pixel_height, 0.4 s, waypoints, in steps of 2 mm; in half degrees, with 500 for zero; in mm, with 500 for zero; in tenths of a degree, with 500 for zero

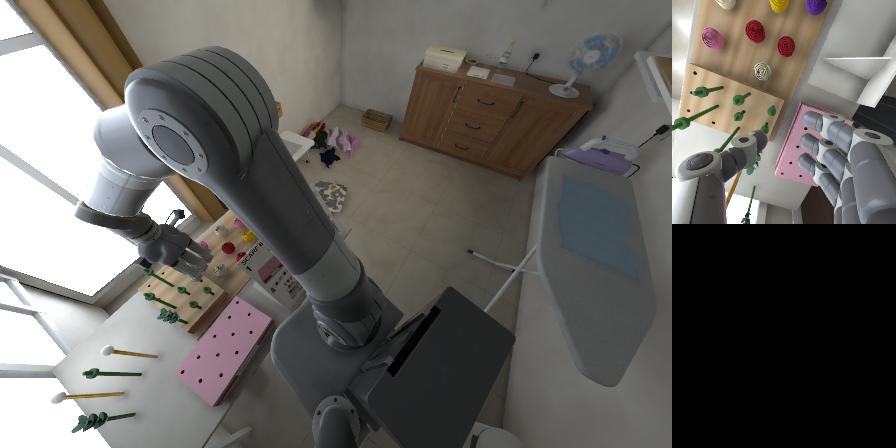R -437 620 279, 1 100 0, 98 -1 -22, 40, tips 0 -33 176, 30 31 178, 0 31 178, -30 31 178. Base. Camera 1695, 0 82 57, 100 0 0

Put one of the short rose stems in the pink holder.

R180272524500489501501t500500500i500500500m500500500r500500500 B500500500
